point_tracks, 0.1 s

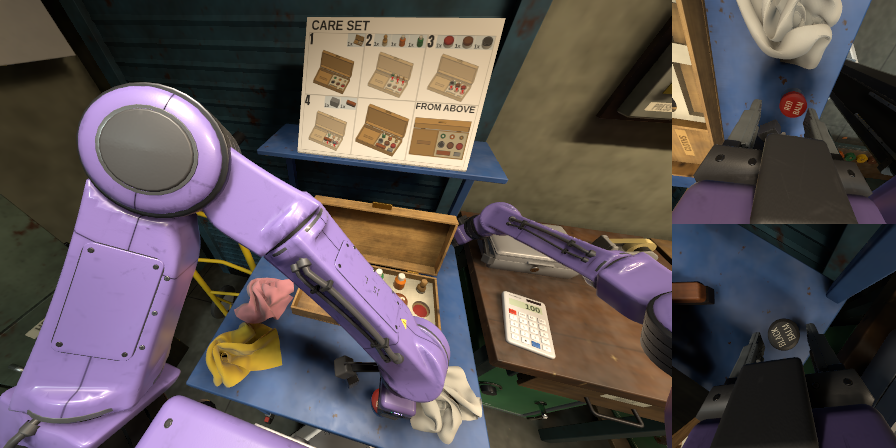R 360 55 748, -24 32 92, 88 -32 34, 62. L 99 317 431, 0 72 70, -24 68 -70, 62. Base. Camera 1413, 0 -72 -69
0: (471.4, 228.8, 0.638)
1: (433.8, 243.7, 0.734)
2: (451.5, 235.2, 0.762)
10: (398.8, 371.8, 0.347)
11: (384.9, 414.6, 0.403)
12: (388.2, 363.9, 0.460)
base: (0.000, 0.000, 0.000)

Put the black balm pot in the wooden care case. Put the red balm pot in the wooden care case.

0: (467.4, 227.1, 0.648)
1: (430.8, 241.9, 0.745)
2: (448.4, 233.6, 0.773)
10: (395.9, 382.7, 0.350)
11: (382.4, 424.4, 0.405)
12: (386.1, 372.8, 0.462)
